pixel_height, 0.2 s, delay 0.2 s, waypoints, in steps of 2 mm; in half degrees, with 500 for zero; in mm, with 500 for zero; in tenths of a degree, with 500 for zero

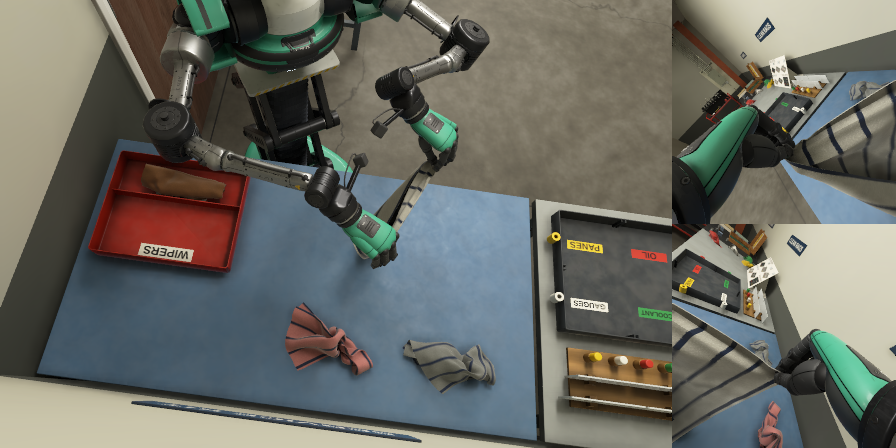R 166 926 296, 24 96 -15, 80 -28 -52, 0, tips 15 40 125, 19 51 126, 4 49 125, -13 47 122, -28 49 109. L 297 916 507, 25 96 -15, -81 29 52, 0, tips 16 -44 125, 23 -51 126, 4 -49 127, -12 -47 121, -27 -49 109. Base. Camera 2083, 6 93 36, 100 -7 0

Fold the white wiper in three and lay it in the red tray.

R394246618487496481500t502523491i500487495m501494497r500501500l500500500 L448152619487496481500t502479491i497511495m501508496r500500500l500500500 B500500500
